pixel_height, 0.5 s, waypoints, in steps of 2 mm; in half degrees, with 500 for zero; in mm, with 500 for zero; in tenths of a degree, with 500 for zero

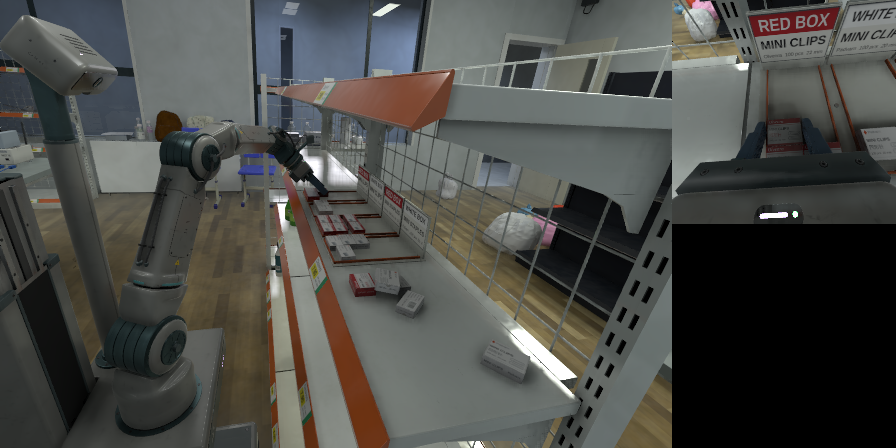R -32 299 1048, 70 69 16, 22 0 -98, 52. Base. Camera 1280, 2 38 93, 100 -5 0

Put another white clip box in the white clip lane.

R325183502499495501499 B500500500
